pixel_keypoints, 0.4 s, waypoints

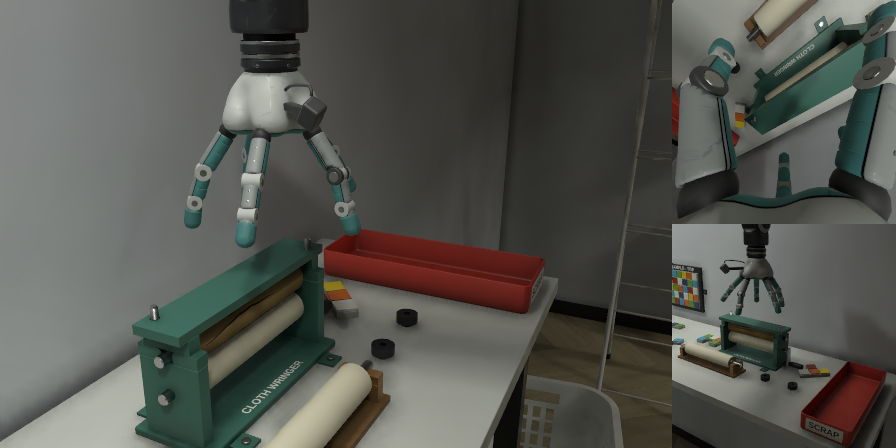R -64 -14 688, 1 95 32, -89 -14 44, 158, tips 0 -89 147, 108 -35 133, 52 72 147, -52 72 147, -105 -34 136. Camera 409, 0 -95 -32

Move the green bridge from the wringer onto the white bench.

R429308495506492497369461495t500506500i504498497m498498500r502498500l492497494
